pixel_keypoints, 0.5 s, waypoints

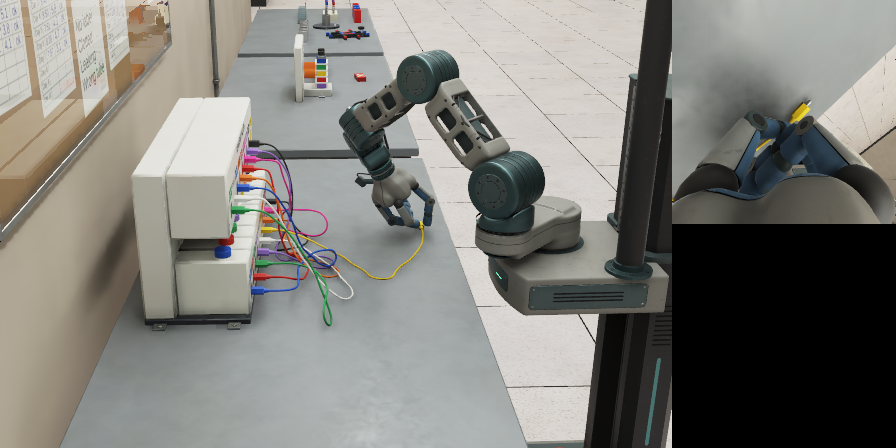R 186 3 2081, 48 75 45, 88 -44 -21, 4, tips 0 5 148, -23 0 93, 0 28 157, 16 0 122. Base. Camera 789, -1 -93 -37

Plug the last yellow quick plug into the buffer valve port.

R554451502574512502580507503t500501500i500500505m500500500r507500486 B500500500
